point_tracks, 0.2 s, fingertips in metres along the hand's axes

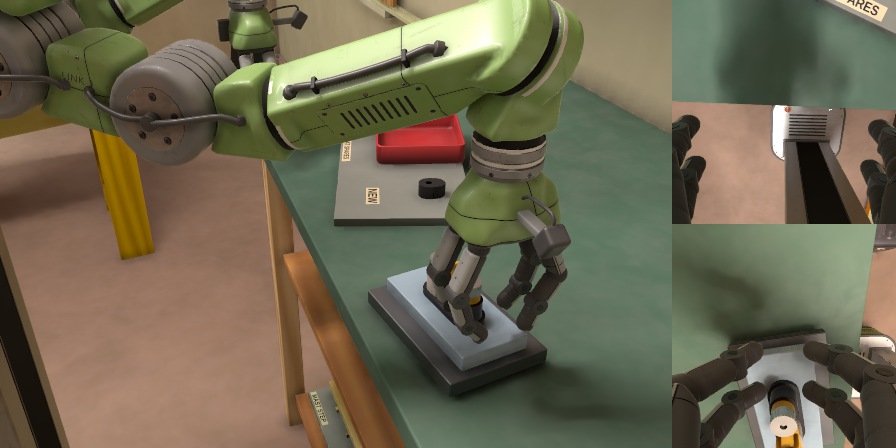R 147 82 663, 4 86 50, -95 18 -24, 30, tips 18 -23 147, 18 23 147, -18 23 147, -18 -23 147. L -128 -199 1143, 3 87 50, 30 47 -83, 126, tips 18 74 147, 18 -74 147, -18 -74 147, -18 74 147. Base. Camera 491, -3 -87 -50
0: (502.3, 197.5, 0.603)
1: (515.9, 304.8, 0.669)
2: (467.5, 316.1, 0.657)
3 thumb: (0.018, -0.023, 0.147)
4 index: (0.018, 0.023, 0.147)
5 middle: (-0.018, 0.023, 0.147)
6 ring: (-0.018, -0.023, 0.147)
10: (249.2, 25.5, 1.083)
11: (265.9, 115.6, 1.082)
12: (247.3, 86.2, 1.203)
13 thumb: (0.018, 0.074, 0.147)
14 index: (0.018, -0.074, 0.147)
15 middle: (-0.018, -0.074, 0.147)
16 ring: (-0.018, 0.074, 0.147)
base: (0.000, 0.000, 0.000)

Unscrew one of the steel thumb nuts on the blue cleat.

0: (492.7, 190.3, 0.617)
1: (507.0, 296.5, 0.683)
2: (458.9, 306.5, 0.672)
5 middle: (-0.018, 0.022, 0.147)
6 ring: (-0.018, -0.024, 0.146)
10: (248.9, 25.4, 1.082)
11: (265.7, 115.6, 1.082)
12: (247.1, 86.1, 1.203)
